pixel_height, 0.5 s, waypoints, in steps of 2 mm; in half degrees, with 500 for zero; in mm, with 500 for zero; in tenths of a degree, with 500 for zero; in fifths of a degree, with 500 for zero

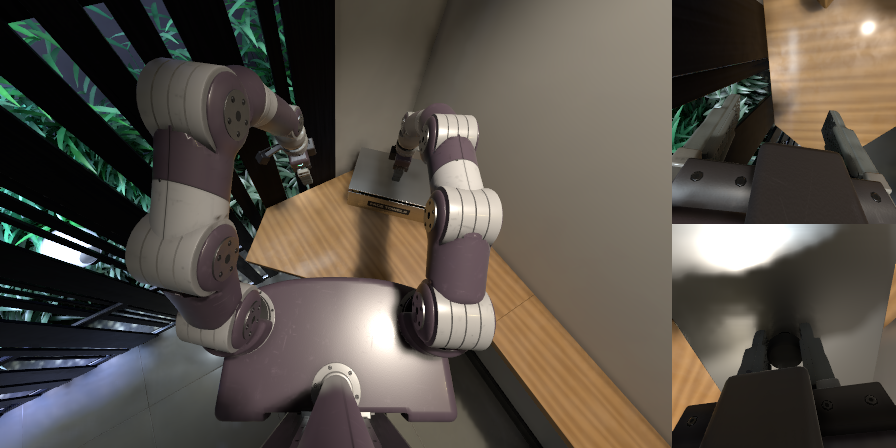R 224 728 576, 0 100 1, 28 -1 96, 33. L -96 587 492, 5 96 26, 24 24 -94, 88. Base. Head 0 63. Camera 1661, 0 89 45, 100 0 0

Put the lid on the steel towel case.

R396173464500500500490 L303165537500500500500 B500500500
